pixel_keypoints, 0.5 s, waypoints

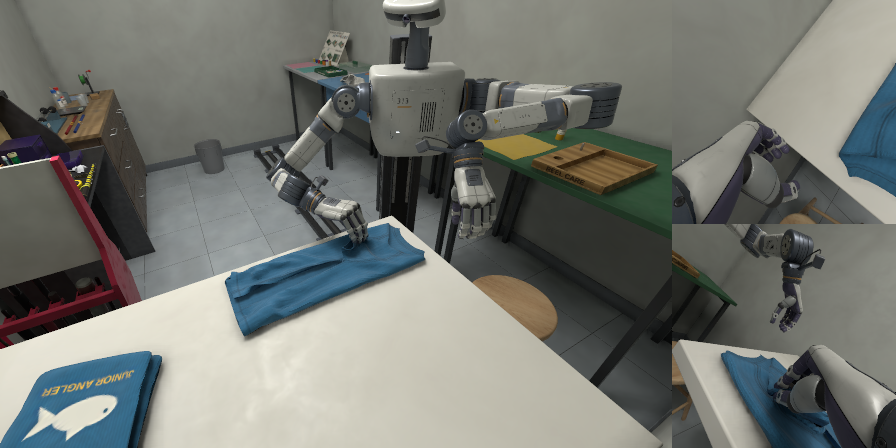R 71 28 862, 55 80 22, 68 -28 -68, 0, tips 14 38 126, 20 51 126, 4 50 126, -13 47 122, -28 49 110. L 293 5 758, 5 81 58, -4 -58 81, 42, tips 15 -18 124, 21 -75 126, 4 -76 125, -12 -76 122, -27 -78 109. Base. Camera 1362, -5 -81 -58

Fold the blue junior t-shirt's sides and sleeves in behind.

R500461499524518493529514492t501501498i501506500m500508500r500510500l500510500 L632434500618492496626513504t500500500i500501500m500500500r500500500l500500500 B500500500
